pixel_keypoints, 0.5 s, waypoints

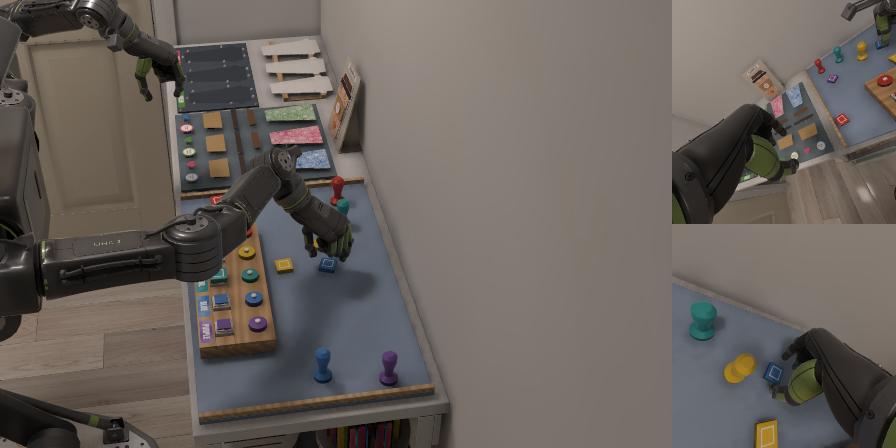R -15 57 1859, -1 78 62, 98 14 -16, 27, tips 14 18 124, 15 76 125, 6 43 74, -10 40 66, -22 39 60. L -356 -269 1965, -1 79 62, -95 18 -24, 26, tips 15 -18 125, 15 -76 126, 6 -43 74, -10 -40 66, -22 -39 59. Base. Camera 2046, 1 -78 -62

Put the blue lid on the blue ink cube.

R492480507480551506503555506t500500500i500500500m500500499r500500500l500500500 L321225500314307500339301501t500501500i500500500m500500500r500500500l500500500 B500500500
